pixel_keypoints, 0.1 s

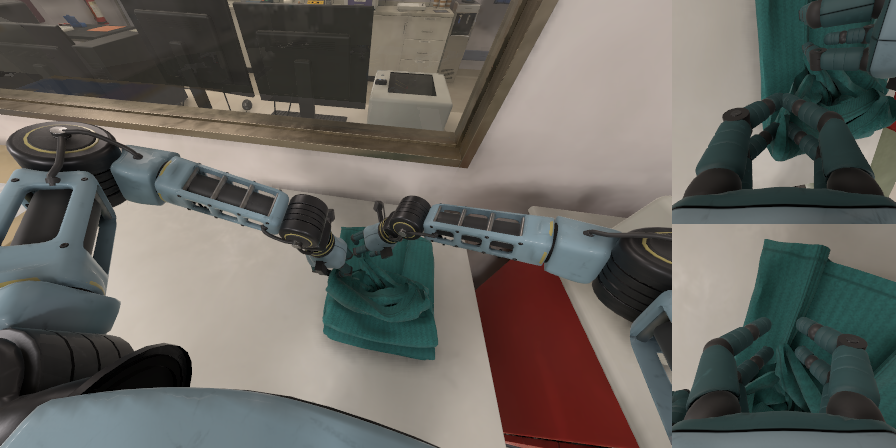R 83 69 641, -30 37 88, 95 0 32, 25, tips 19 -21 131, 19 20 131, -19 21 131, -19 -20 131. L 3 104 544, 24 49 84, 96 1 -28, 0, tips 19 3 131, 19 -5 132, -19 -9 130, -19 7 130. Base. Head 15 50. Camera 656, 0 -64 -77

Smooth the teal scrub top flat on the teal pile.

R546496508521521511538522507t500499500i500501500m500500500r500500500 L486533500504563500496562500t500468476i500546455m500543463r500457462 B500500500 E499500
